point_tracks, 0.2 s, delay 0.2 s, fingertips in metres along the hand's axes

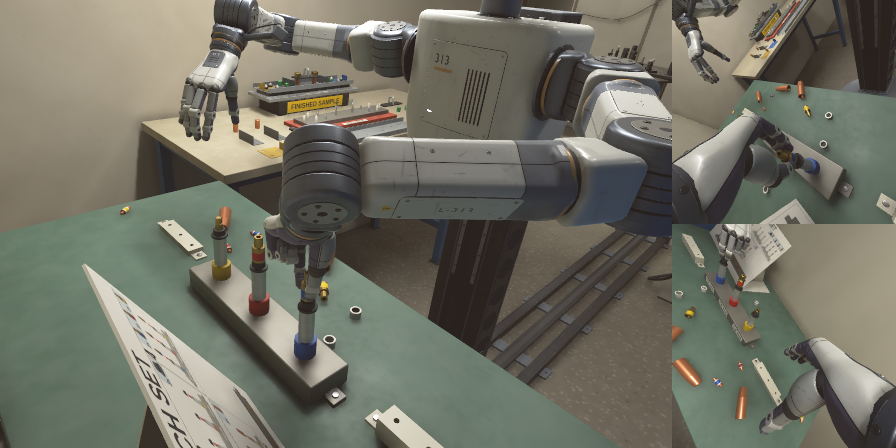R -227 -191 884, -7 87 48, -32 43 -84, 96, tips 15 -12 123, 21 106 124, 4 106 125, -13 107 122, -28 104 102. L -34 77 581, -8 87 48, 21 49 -85, 11, tips 15 -33 124, 23 -59 125, 6 -59 125, -10 -43 56, -22 -42 51. Base. Camera 502, 7 -88 -48
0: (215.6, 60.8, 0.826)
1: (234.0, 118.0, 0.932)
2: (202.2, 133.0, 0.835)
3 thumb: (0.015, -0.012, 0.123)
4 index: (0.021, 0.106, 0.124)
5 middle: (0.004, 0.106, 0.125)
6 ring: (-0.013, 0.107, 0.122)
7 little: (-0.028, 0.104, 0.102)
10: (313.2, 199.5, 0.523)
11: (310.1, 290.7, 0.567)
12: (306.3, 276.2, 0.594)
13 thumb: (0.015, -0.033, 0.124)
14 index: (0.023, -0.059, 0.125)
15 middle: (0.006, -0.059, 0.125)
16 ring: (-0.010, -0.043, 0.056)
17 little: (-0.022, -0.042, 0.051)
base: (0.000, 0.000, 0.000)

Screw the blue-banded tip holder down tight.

0: (215.8, 60.7, 0.826)
1: (234.2, 117.9, 0.933)
2: (202.4, 132.8, 0.835)
10: (313.1, 198.6, 0.523)
11: (306.7, 287.4, 0.571)
12: (309.3, 278.3, 0.589)
13 thumb: (0.015, -0.045, 0.120)
14 index: (0.023, -0.053, 0.123)
15 middle: (0.006, -0.054, 0.123)
17 little: (-0.021, -0.042, 0.051)
